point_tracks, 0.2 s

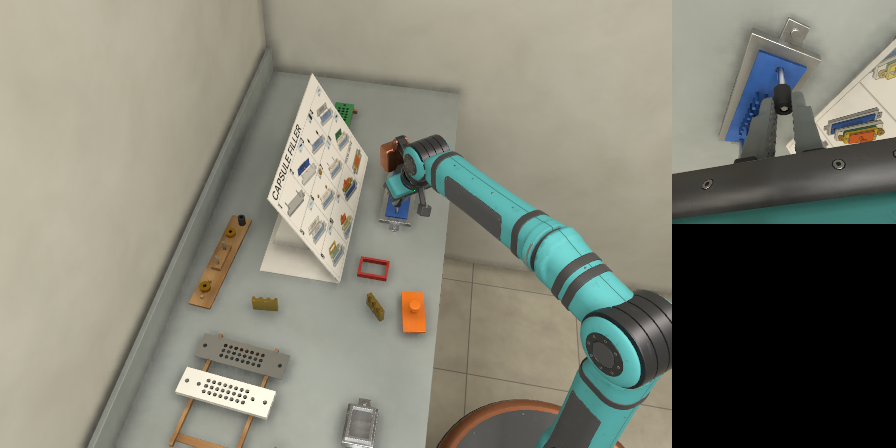R 154 -63 1493, -17 34 92, -89 34 -29, 16. Base. Camera 1185, 1 -64 -77
0: (412.5, 177.2, 1.382)
1: (404.5, 194.8, 1.498)
2: (391.8, 199.7, 1.488)
base: (0.000, 0.000, 0.000)

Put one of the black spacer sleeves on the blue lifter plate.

0: (412.2, 179.5, 1.388)
1: (403.0, 197.3, 1.503)
2: (392.7, 201.2, 1.495)
